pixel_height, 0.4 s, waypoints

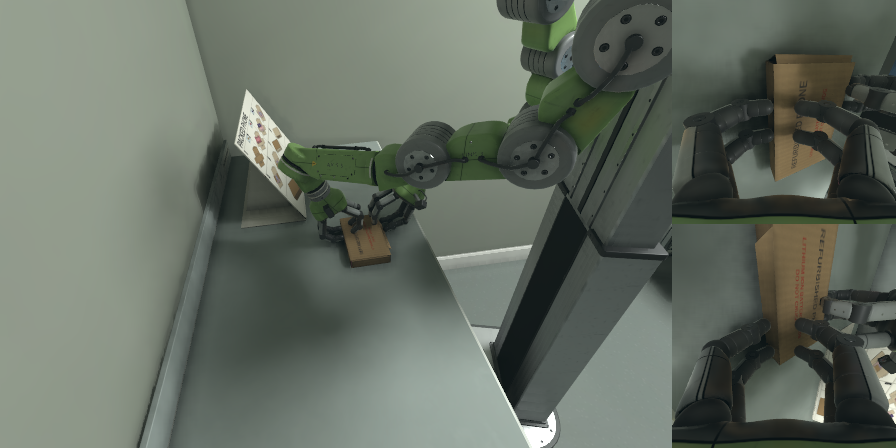R 87 604 762, -66 74 -10, -74 -67 -11, 26, tips 18 -22 147, 18 20 147, -18 20 146, -18 -20 147. L -1 620 735, 42 90 6, 89 -43 14, 20, tips 18 17 130, 18 -19 130, -18 -19 131, -18 18 130. Base. Camera 643, -3 63 78, 100 5 0

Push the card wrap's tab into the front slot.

R377221032500500504500t500500501i500500500m500500501r500500500 L348232021500500506499t500501500i500502500m500502499r500500500 B500500500
